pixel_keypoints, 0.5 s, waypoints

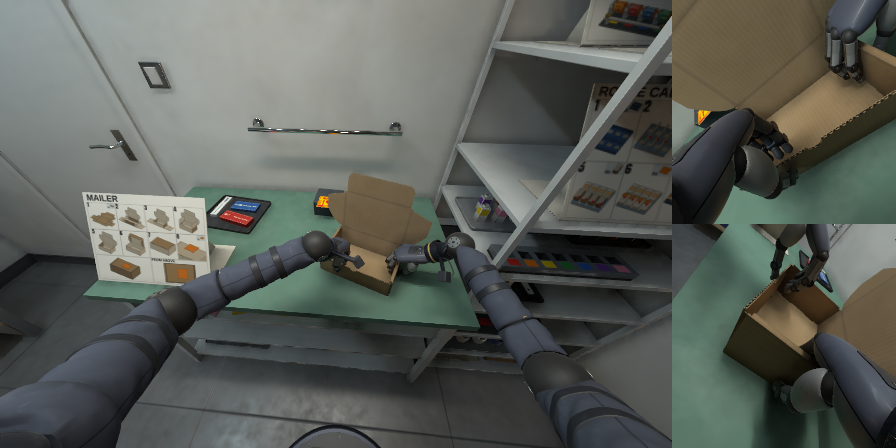R 205 164 749, -13 70 70, -90 -38 21, 5, tips 17 43 122, 21 63 126, 4 64 125, -12 63 121, -27 65 109. L 15 133 723, 1 73 69, -44 62 -65, 18, tips 15 -30 124, 21 -63 125, 4 -63 125, -12 -64 122, -27 -66 109. Base. Head 5 42. Camera 1441, 0 -75 -67

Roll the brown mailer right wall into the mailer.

R573540502568577497552567506t499478502i500514499m500516501r500514500l500514500 L504522500500568496507551505t500500500i500500500m500500500r500499500l500500500 B500500500
